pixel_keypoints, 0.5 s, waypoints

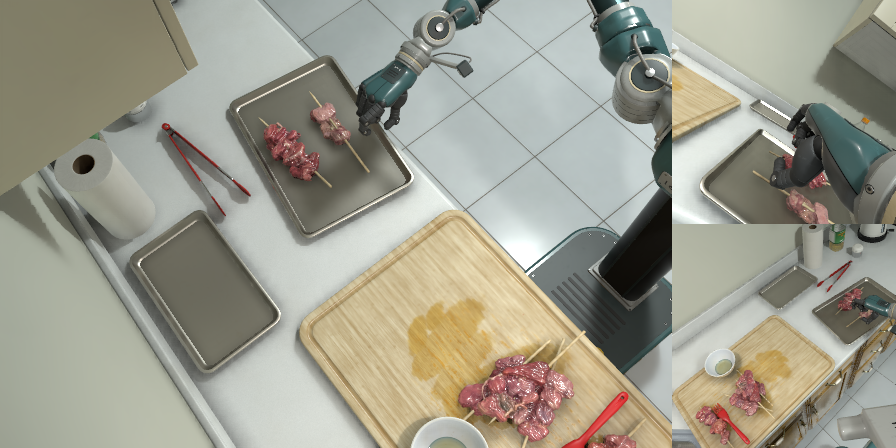R 78 -178 1291, -25 77 59, -67 30 -67, 29, tips 16 17 107, 16 78 108, 7 43 74, -10 40 66, -21 39 59. Camera 1248, -9 -40 -91

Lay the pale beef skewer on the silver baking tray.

R560279493549360493533368489t499500500i500500500m500500499r500500500l500500500
